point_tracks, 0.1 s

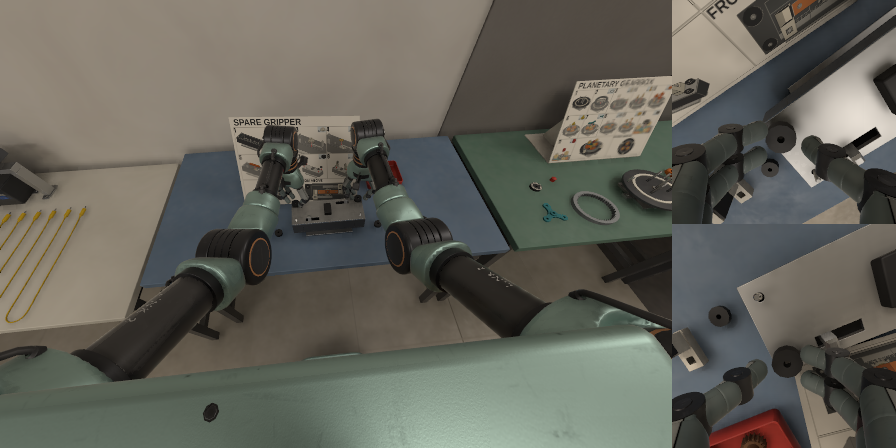R 77 -96 805, 0 55 84, -97 -21 14, 26, tips 0 -22 146, 12 21 147, -12 21 147. L -133 -77 792, 0 55 84, 82 47 -31, 27, tips 0 23 145, 12 -21 147, -12 -21 147. Base. Camera 1530, 0 -54 -84
0: (361.5, 167.3, 0.705)
1: (365.0, 195.4, 0.802)
2: (351.4, 192.6, 0.808)
3: (0.000, -0.022, 0.146)
4: (0.012, 0.021, 0.147)
5: (-0.012, 0.021, 0.147)
10: (288.1, 173.0, 0.691)
11: (299.8, 202.7, 0.784)
12: (288.8, 196.4, 0.799)
13: (0.000, 0.023, 0.145)
14: (0.012, -0.021, 0.147)
15: (-0.012, -0.021, 0.147)
base: (0.000, 0.000, 0.000)

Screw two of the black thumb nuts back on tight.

0: (361.4, 166.7, 0.705)
1: (364.7, 192.2, 0.808)
2: (351.5, 194.8, 0.802)
5: (-0.012, 0.021, 0.146)
10: (288.5, 172.9, 0.692)
11: (301.4, 199.9, 0.791)
12: (287.2, 198.9, 0.794)
13: (0.000, 0.023, 0.146)
